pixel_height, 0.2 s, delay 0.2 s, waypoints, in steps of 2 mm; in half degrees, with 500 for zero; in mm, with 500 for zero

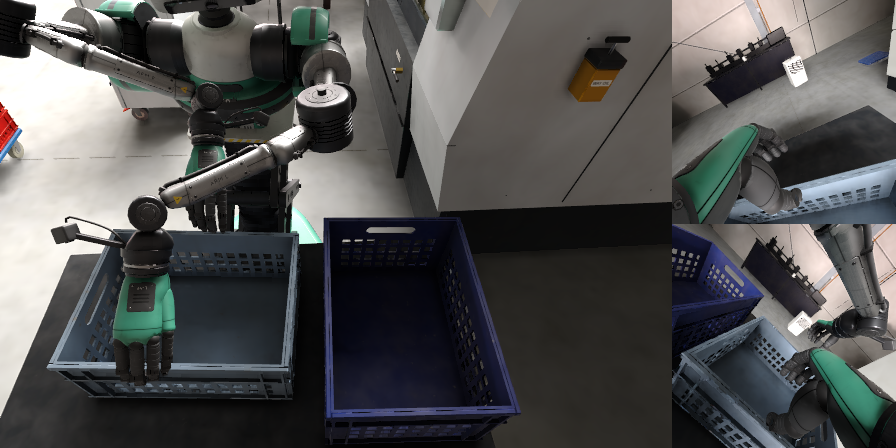R -210 591 512, -5 97 -23, 16 -22 -96, 56, tips 15 12 124, 21 82 125, 4 83 126, -12 83 122, -27 85 109. L -283 593 232, -19 97 -16, -20 12 97, 56, tips 15 -12 124, 21 -82 125, 4 -83 126, -12 -83 122, -27 -85 109. Camera 1553, 3 77 64, 100 -3 0

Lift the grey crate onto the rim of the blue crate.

R223217473504515509499t500500499i500500500m500501500r500500500l500500501 L133355470494518514499t500501499i500500500m500499500r500500500l500500501
